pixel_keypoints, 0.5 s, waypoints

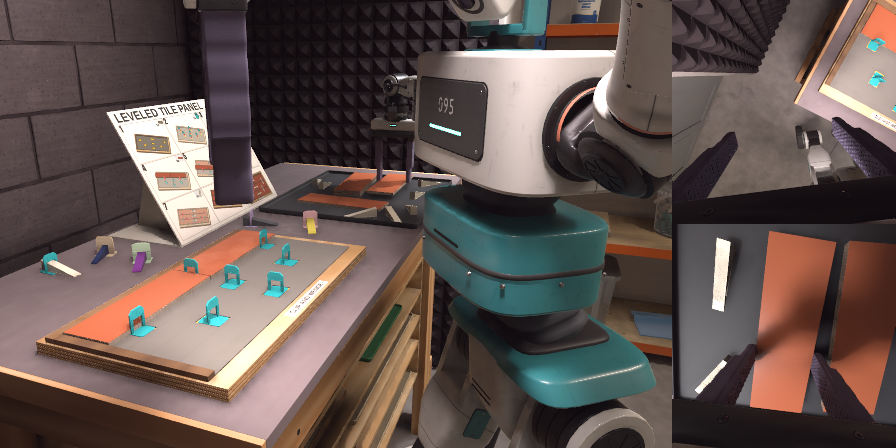R 167 -135 1546, 0 95 31, -93 -11 34, 75. L -84 -46 417, 0 95 31, -24 -30 92, 128. Base. Camera 1277, -1 -95 -31

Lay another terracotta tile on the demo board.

R559336488571401489543398487 L380164499 B500500500
